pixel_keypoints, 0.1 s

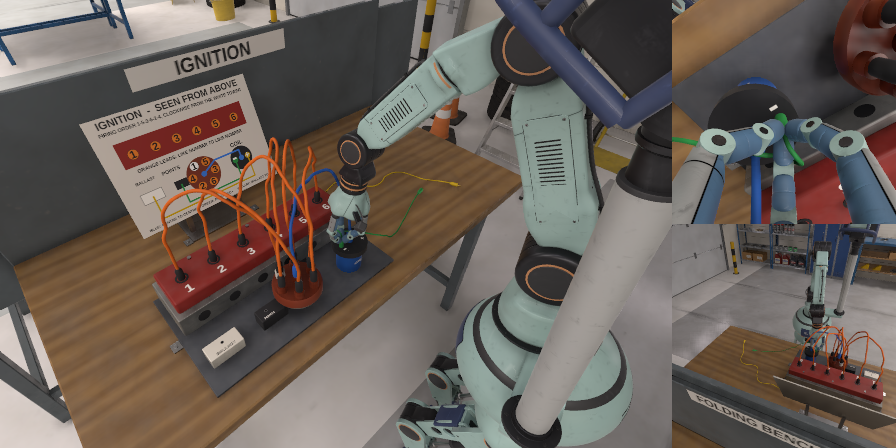R 15 31 908, -14 73 66, -95 -30 12, 1, tips 0 -9 146, 7 5 147, -7 4 146. Base. Camera 1621, 1 -72 -69

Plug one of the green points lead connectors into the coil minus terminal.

R513459499508517499502515498t500505498i492495496m507496497 B500500500
